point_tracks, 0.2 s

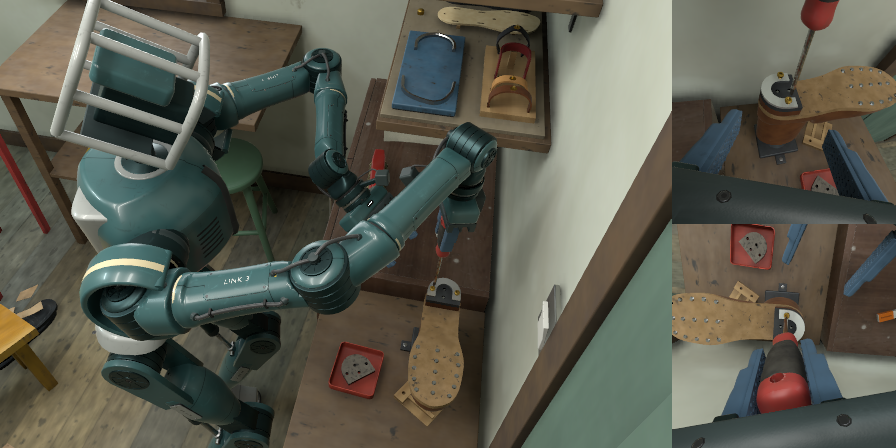R 194 22 1050, -6 67 74, -9 -74 67, 32. L 126 45 1159, 68 72 13, -56 63 -54, 76. Base. Camera 1186, 0 -65 -76
0: (457.9, 187.6, 0.961)
1: (446.6, 246.7, 1.033)
2: (440.4, 224.7, 1.067)
10: (358.1, 201.5, 1.143)
11: (386.3, 261.8, 1.133)
12: (410.8, 230.3, 1.185)
base: (0.000, 0.000, 0.000)

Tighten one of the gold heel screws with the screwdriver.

0: (457.9, 187.6, 0.961)
1: (444.6, 239.8, 1.043)
2: (442.3, 231.4, 1.057)
10: (358.0, 201.5, 1.143)
11: (386.3, 261.8, 1.133)
12: (410.7, 230.3, 1.185)
